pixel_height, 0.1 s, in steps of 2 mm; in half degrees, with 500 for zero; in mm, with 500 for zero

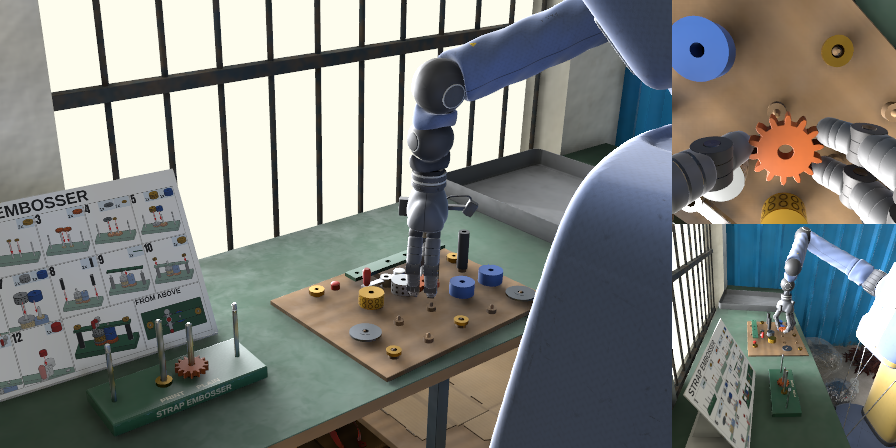R 157 686 1332, 0 100 -1, -20 -1 -98, 43, tips 0 -34 176, 15 32 178, -15 31 178. Camera 1581, 0 40 92, 100 0 0

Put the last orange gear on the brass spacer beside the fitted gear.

R397275458500488500485t500508498i500494499m500493498
